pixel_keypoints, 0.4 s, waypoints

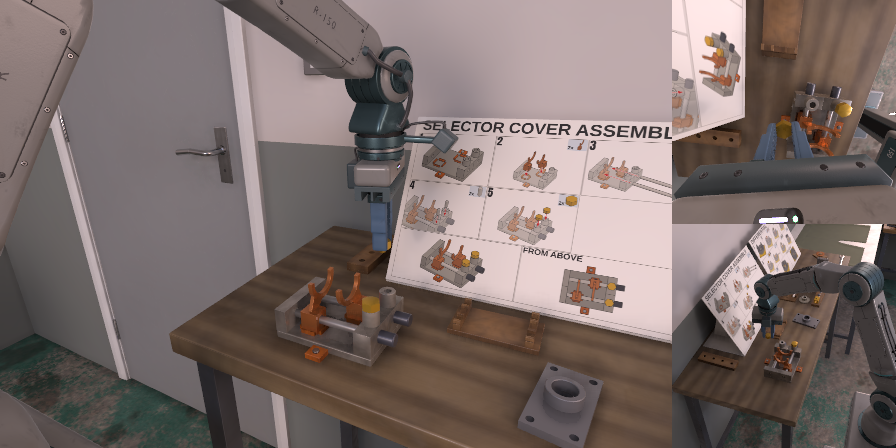R 68 20 643, 6 93 35, -31 35 -88, 21. Base. Camera 373, -5 -93 -35

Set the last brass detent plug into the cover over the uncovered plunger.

R547415431546539424552547451 B500500500
